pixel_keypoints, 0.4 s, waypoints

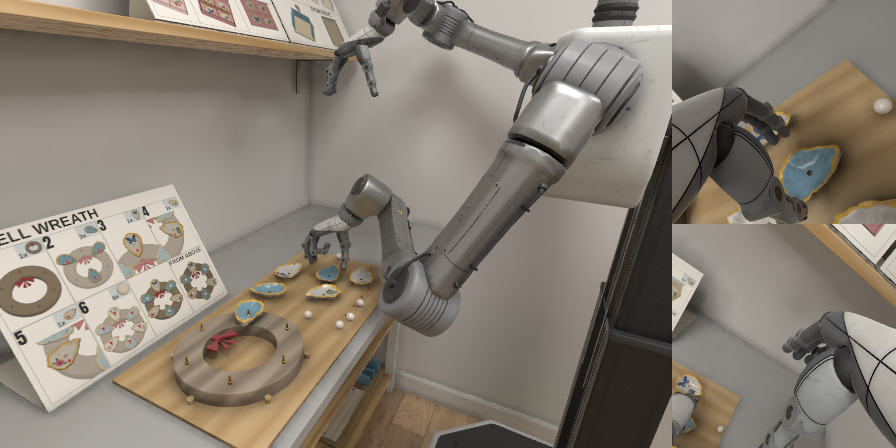R 35 -326 948, -3 94 35, -87 -19 45, 104, tips 9 -10 133, 25 112 135, 7 113 135, -11 113 131. L -21 98 1033, -3 94 35, 92 17 -37, 73, tips 11 -6 134, 26 -96 136, 7 -95 135, -11 -43 71. Base. Camera 1336, 3 -94 -35

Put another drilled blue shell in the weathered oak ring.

R515219500536301500492298500 L491509513507577510475564515t500500500i500500500m500500500r500499500 B500500500
